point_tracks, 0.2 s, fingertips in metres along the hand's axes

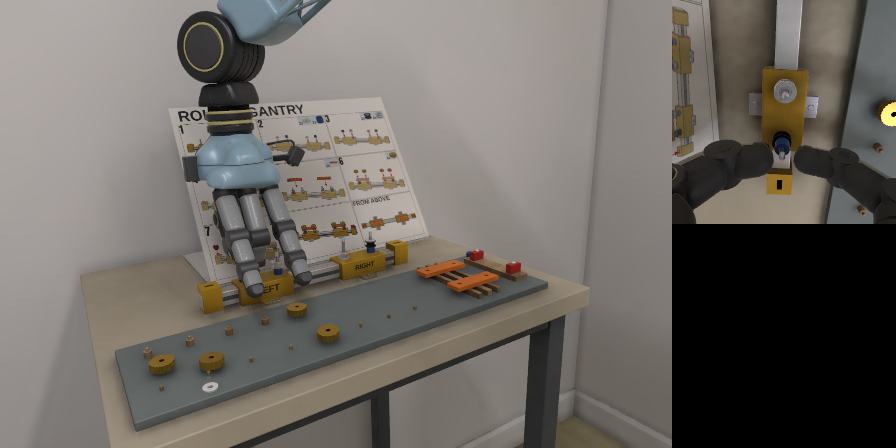R -126 52 669, 5 97 25, 50 19 -84, 15, tips 0 -21 158, 30 121 160, 0 18 160, -30 121 160. Camera 272, -5 -97 -26
0: (234.7, 174.7, 0.639)
1: (239.4, 257.9, 0.683)
2: (248.1, 264.4, 0.654)
3 thumb: (0.000, -0.021, 0.158)
4 index: (0.030, 0.121, 0.160)
5 middle: (0.000, 0.018, 0.160)
6 ring: (-0.030, 0.121, 0.160)

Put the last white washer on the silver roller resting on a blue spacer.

0: (230.3, 162.1, 0.611)
1: (233.8, 249.6, 0.656)
2: (245.3, 255.6, 0.628)
4 index: (0.030, 0.124, 0.157)
6 ring: (-0.030, 0.124, 0.157)
